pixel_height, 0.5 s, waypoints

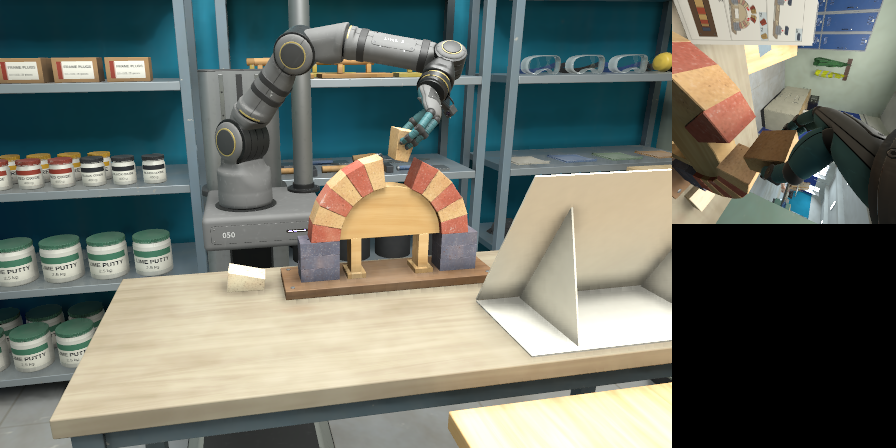R 124 143 968, -70 69 -15, 20 0 -98, 44, tips 12 9 104, 17 66 105, 3 66 105. Base. Camera 423, 0 30 95, 100 1 0

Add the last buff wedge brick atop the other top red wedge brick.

R405156247499500503485t502528494i500483497m501488497 B500500500
